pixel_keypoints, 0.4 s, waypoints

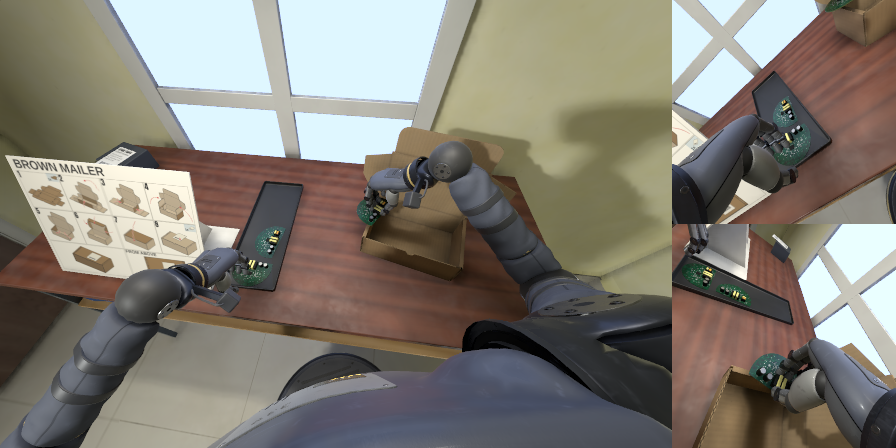R 110 -42 611, -2 57 82, -81 -49 32, 15, tips 16 31 124, 22 61 126, 4 60 126, -13 59 122, -27 56 109. L -229 130 547, 0 57 82, -18 81 -56, 32, tips 15 -23 125, 21 -70 126, 4 -70 125, -12 -71 121, -28 -73 110. Base. Head -16 54. Camera 1406, 0 -59 -81

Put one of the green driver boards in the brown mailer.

R592443489579495493573488488t499517495i499489496m500495498r500497499l500500500 L381546500398595503406568496t500501500r500500500l500500500 B500500501
